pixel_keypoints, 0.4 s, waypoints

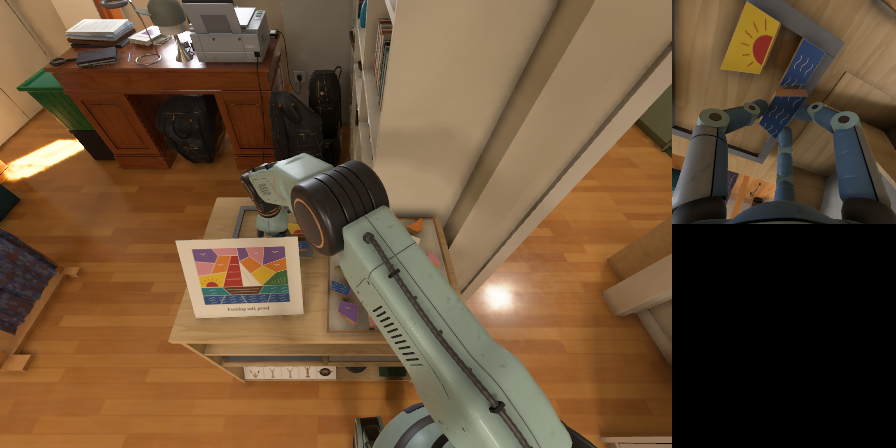R -174 47 873, 0 57 82, -5 82 -57, 31, tips 0 -29 147, 17 12 145, -17 12 145. Base. Camera 798, 0 -60 -80

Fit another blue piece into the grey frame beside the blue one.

R434489506442515501441531510t500508498i498495498m501495499 B499500500
